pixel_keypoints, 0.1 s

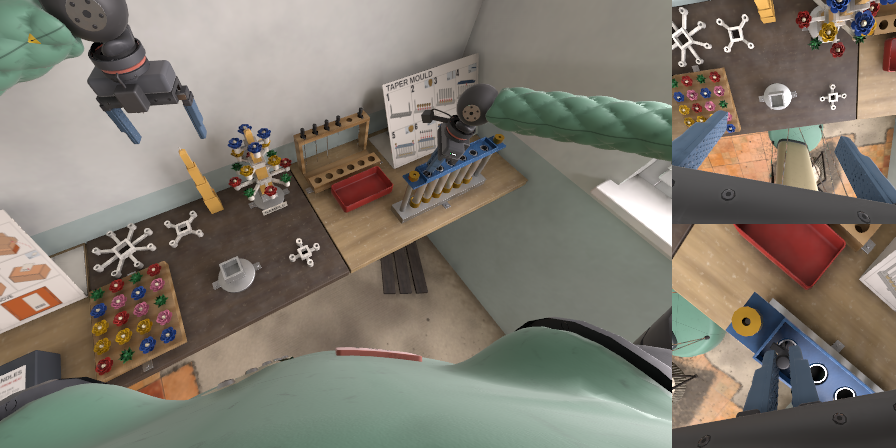R 274 -168 824, -21 47 85, 17 -85 51, 13. L -312 -169 534, 0 52 85, 99 -10 6, 110. Base. Camera 839, 0 -52 -85

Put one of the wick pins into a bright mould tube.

R617369510593418513593410505 L293269501
